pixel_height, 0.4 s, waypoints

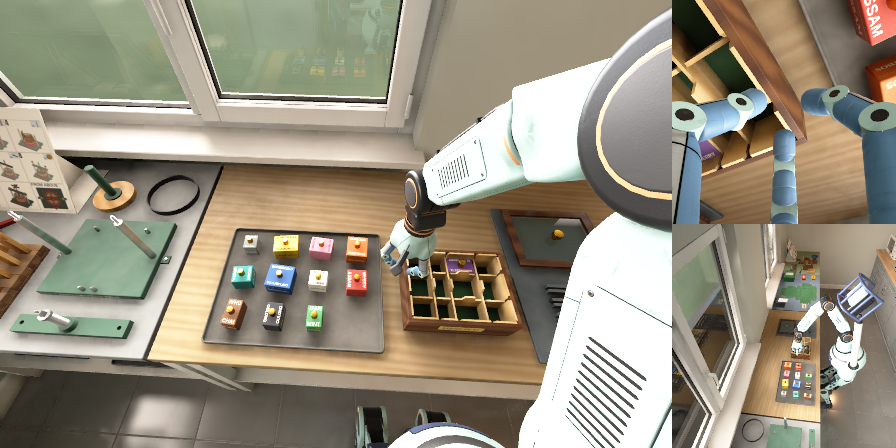R 161 603 323, 1 100 0, -48 0 88, 30, tips 0 -23 147, 20 11 146, -20 12 147. Base. Head 3 54. Camera 709, 0 81 58, 100 0 0

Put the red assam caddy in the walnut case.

R363268098499476501501t500500500i499499500m499500500 B500500500
